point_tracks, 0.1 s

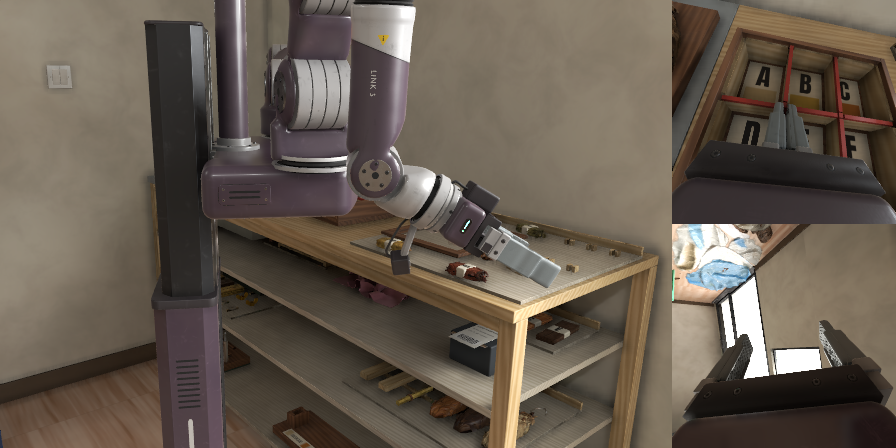R 237 44 730, 86 49 14, -3 -23 97, 94. L -9 -109 1904, 64 47 61, 59 21 -78, 5. Base. Camera 1277, 1 -97 -25
0: (446.3, 210.6, 0.713)
1: (545.5, 273.0, 0.675)
2: (513.0, 246.0, 0.786)
10: (307.3, 168.9, 1.831)
11: (334.6, 189.4, 1.894)
12: (330.0, 188.1, 1.914)
base: (0.000, 0.000, 0.000)

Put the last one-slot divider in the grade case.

0: (446.3, 210.5, 0.713)
1: (545.4, 273.1, 0.675)
2: (512.9, 246.0, 0.786)
10: (307.2, 170.9, 1.832)
11: (334.0, 191.2, 1.897)
12: (330.3, 190.2, 1.913)
